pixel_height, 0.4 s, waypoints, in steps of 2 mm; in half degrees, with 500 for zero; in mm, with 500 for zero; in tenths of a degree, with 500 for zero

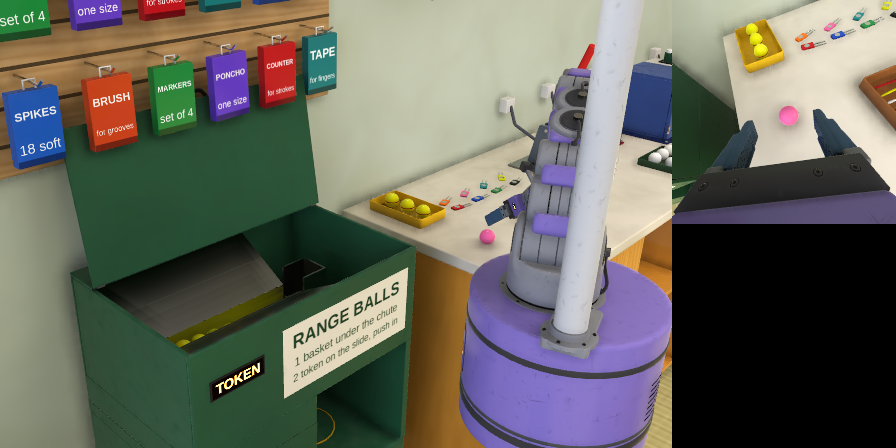R 450 845 1881, -41 65 64, 85 1 53, 79. Base. Camera 1850, 1 42 91, 100 -1 0

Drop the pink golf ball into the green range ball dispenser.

R486235462499500500500 B500500500
